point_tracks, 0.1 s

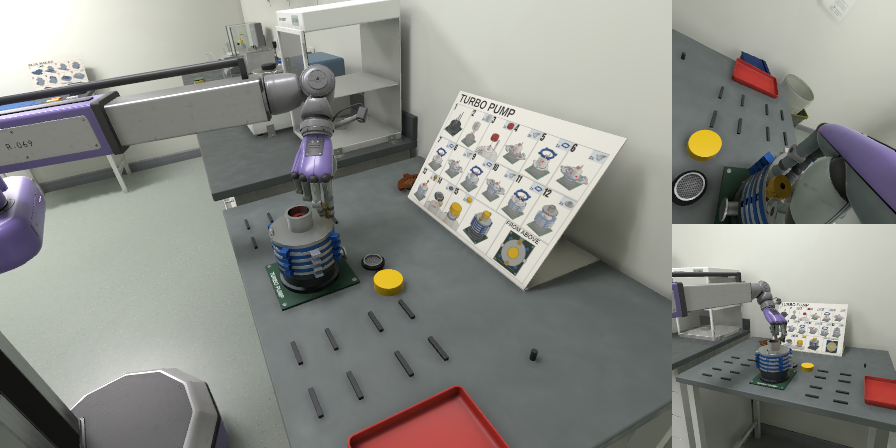R -17 -36 725, 10 83 54, -15 55 -82, 21, tips 13 29 121, 25 64 123, 6 64 122, -8 31 75, -17 31 65. Base. Camera 516, -11 -84 -54
0: (318.8, 147.6, 0.660)
1: (328.0, 199.8, 0.742)
2: (324.6, 210.4, 0.708)
3: (0.013, 0.029, 0.121)
4: (0.025, 0.064, 0.123)
5: (0.006, 0.064, 0.122)
6: (-0.008, 0.031, 0.075)
7: (-0.017, 0.031, 0.065)
base: (0.000, 0.000, 0.000)

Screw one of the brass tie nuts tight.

0: (318.6, 147.5, 0.660)
1: (322.5, 199.8, 0.744)
2: (329.8, 210.3, 0.706)
3: (0.014, 0.026, 0.121)
4: (0.025, 0.068, 0.123)
5: (0.006, 0.068, 0.122)
7: (-0.017, 0.031, 0.066)
